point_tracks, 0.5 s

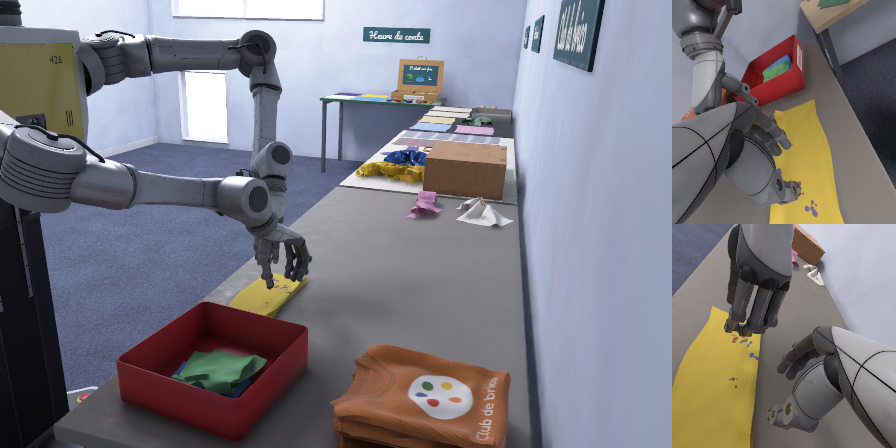R -121 116 1169, -4 95 32, 65 -22 72, 45, tips 14 20 134, 25 81 136, 6 81 136, -12 83 131. L -170 71 1293, -3 94 34, -2 -34 94, 45, tips 14 -20 134, 25 -81 135, 6 -81 136, -12 -82 131. Base. Camera 586, 3 -94 -33
0: (279.3, 224.1, 1.130)
1: (268.0, 281.0, 1.145)
2: (289.9, 272.2, 1.192)
3: (0.014, 0.020, 0.134)
4: (0.025, 0.081, 0.136)
5: (0.006, 0.081, 0.136)
6: (-0.012, 0.083, 0.131)
10: (263.1, 205.0, 1.253)
11: (265.2, 247.6, 1.323)
12: (262.5, 258.1, 1.262)
13: (0.014, -0.020, 0.134)
14: (0.025, -0.081, 0.135)
15: (0.006, -0.081, 0.136)
16: (-0.012, -0.082, 0.131)
base: (0.000, 0.000, 0.000)

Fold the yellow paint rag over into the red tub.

0: (280.6, 223.5, 1.174)
1: (273.4, 279.3, 1.186)
2: (288.0, 268.4, 1.242)
5: (0.006, 0.082, 0.136)
10: (249.1, 213.9, 1.227)
11: (255.4, 257.7, 1.295)
12: (244.2, 267.9, 1.236)
13: (0.014, -0.021, 0.134)
15: (0.006, -0.080, 0.135)
